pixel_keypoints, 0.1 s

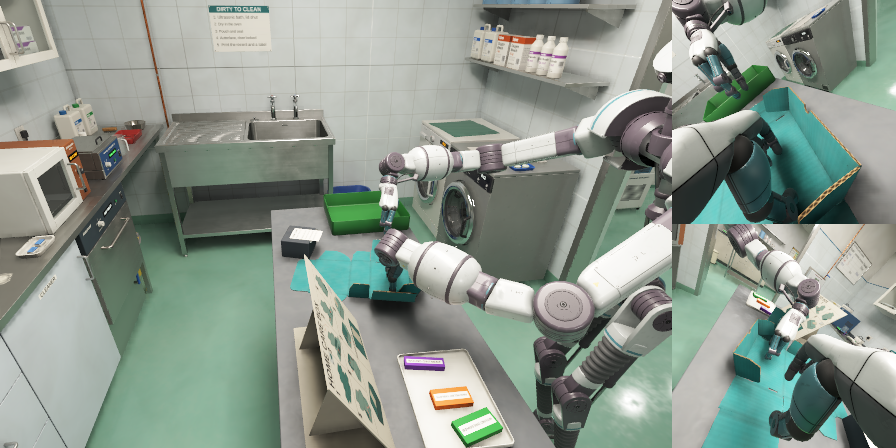R 196 19 1455, -6 93 35, -23 33 -92, 34, tips 22 20 151, 22 95 149, 9 54 91. L 195 205 1315, -1 87 49, -10 49 -87, 40, tips 22 -16 145, 22 -99 146, 8 -54 93. Base. Camera 843, 1 -87 -50

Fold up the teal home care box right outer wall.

R552460518549499522544508517t501497494i501501492m500500502 L558549509556602502555584510t500502501i498488502m500500500 B500500500
